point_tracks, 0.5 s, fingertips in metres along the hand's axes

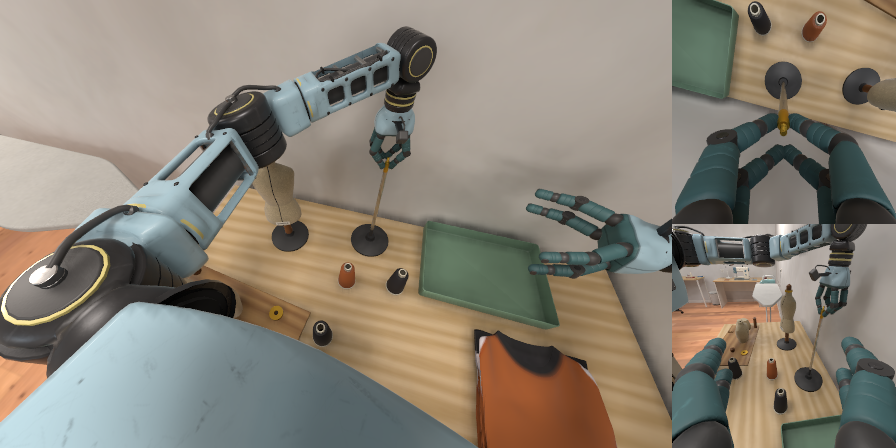R 339 10 369, -89 -20 42, 41 -76 51, 112, tips 19 -66 131, 19 66 131, -19 66 131, -19 -66 131. L 127 -165 569, -1 59 81, -100 -1 0, 6, tips 19 10 131, 19 -12 131, -19 -5 130, -19 5 130. Base. Head 29 54. Camera 731, 0 -58 -81
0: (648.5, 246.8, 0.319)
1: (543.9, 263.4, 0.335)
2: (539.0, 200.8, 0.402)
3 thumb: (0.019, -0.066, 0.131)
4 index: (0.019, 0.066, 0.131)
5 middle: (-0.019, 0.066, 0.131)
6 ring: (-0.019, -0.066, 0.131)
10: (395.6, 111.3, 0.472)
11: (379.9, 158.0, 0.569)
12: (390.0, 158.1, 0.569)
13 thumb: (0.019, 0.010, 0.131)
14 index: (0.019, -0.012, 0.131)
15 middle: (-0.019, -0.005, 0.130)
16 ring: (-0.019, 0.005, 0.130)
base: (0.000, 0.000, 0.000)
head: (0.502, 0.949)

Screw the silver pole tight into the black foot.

0: (649.0, 247.1, 0.318)
1: (544.2, 263.7, 0.335)
2: (539.4, 201.0, 0.402)
10: (405.5, 114.9, 0.463)
11: (391.2, 158.8, 0.567)
12: (394.7, 163.9, 0.556)
13 thumb: (0.019, -0.006, 0.123)
14 index: (0.019, 0.013, 0.117)
15 middle: (-0.019, 0.015, 0.117)
16 ring: (-0.019, -0.015, 0.118)
head: (0.503, 0.949)
